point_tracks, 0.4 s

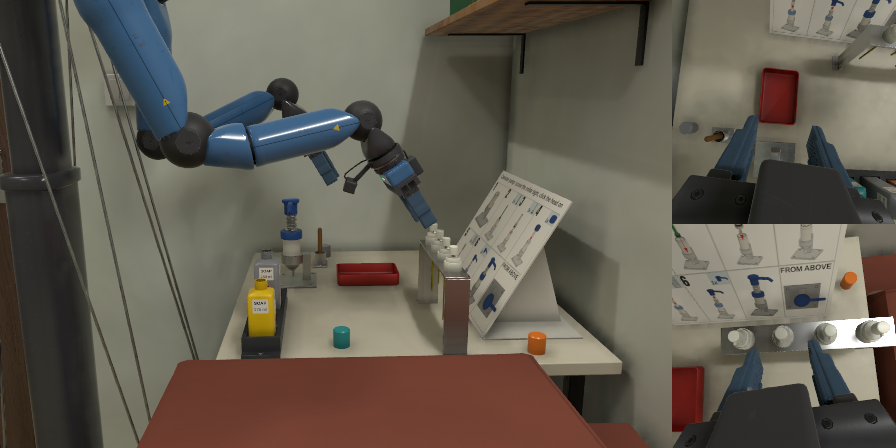R 171 -15 1197, 55 80 26, 15 21 -97, 52. L -12 -113 1458, 51 85 16, -6 22 -97, 56. Base. Camera 466, -1 -98 -22
0: (390.3, 165.2, 1.166)
1: (417.2, 212.0, 1.232)
2: (427.7, 219.3, 1.162)
10: (304.3, 131.9, 1.439)
11: (329.0, 178.1, 1.421)
12: (331.2, 173.5, 1.495)
base: (0.000, 0.000, 0.000)

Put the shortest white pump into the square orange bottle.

0: (398.8, 179.7, 1.178)
1: (425.0, 225.2, 1.243)
2: (435.9, 233.4, 1.173)
10: (304.3, 131.9, 1.439)
11: (329.1, 178.1, 1.421)
12: (331.3, 173.5, 1.495)
